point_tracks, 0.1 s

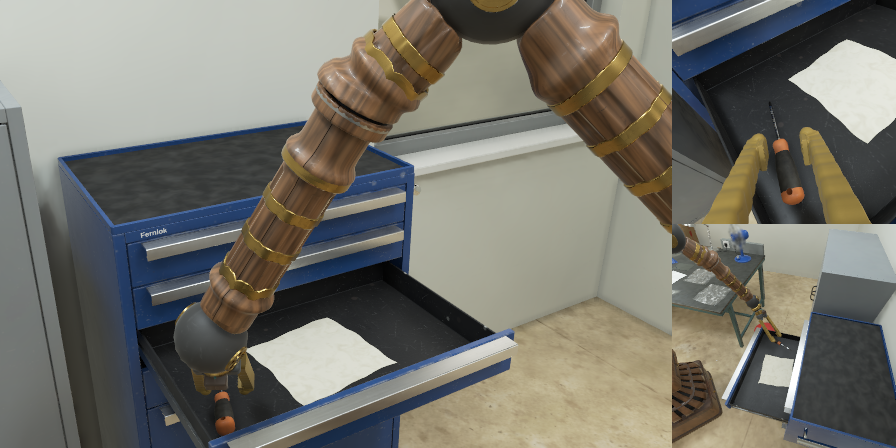R -192 272 1196, -9 39 92, 100 1 9, 46. Camera 1472, 1 -92 -40
0: (219.8, 366.1, 1.086)
1: (205.0, 380.2, 1.193)
2: (243.3, 379.9, 1.199)

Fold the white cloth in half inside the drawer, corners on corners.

0: (217.3, 356.9, 1.086)
1: (209.9, 367.6, 1.200)
2: (247.4, 371.1, 1.197)
